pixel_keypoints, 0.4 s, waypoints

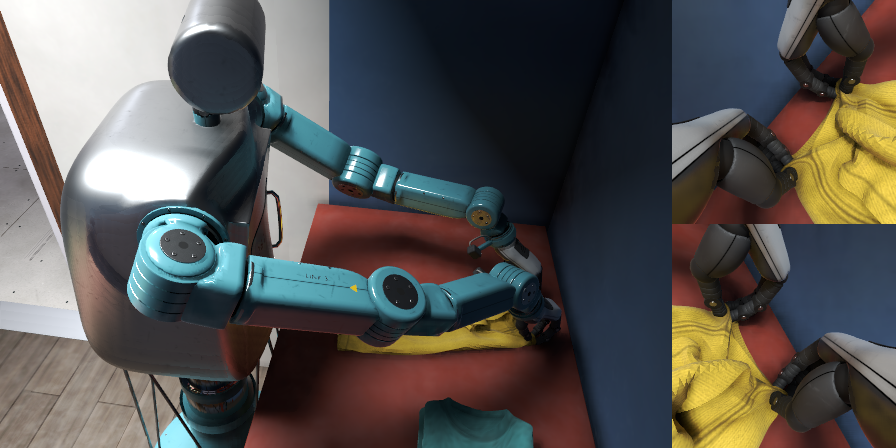R 394 230 1105, -3 78 63, 94 -19 27, 0, tips 17 45 119, 21 60 123, 4 60 123. L 392 152 1200, -4 77 63, -94 -24 24, 0, tips 17 -45 119, 20 -59 123, 4 -60 122. Base. Camera 886, 1 -78 -63

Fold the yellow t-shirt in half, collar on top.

R705607499685670499693666499t499503501i500492498m501496500 L687541502668599502678602502t500496500i500510499m500503501
